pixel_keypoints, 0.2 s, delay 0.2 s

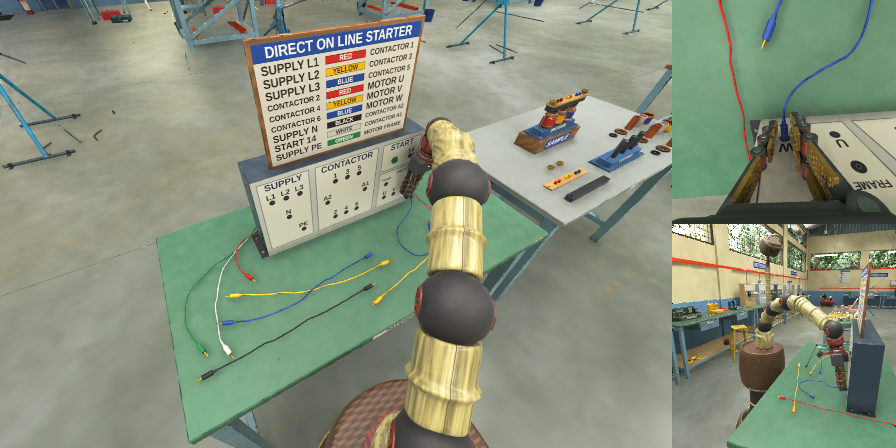R 281 -129 1110, -14 58 80, -87 32 -38, 21. Base. Head -25 46. Camera 803, 0 -69 -72

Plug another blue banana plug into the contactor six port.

R592412450587445458573450454 B500500500
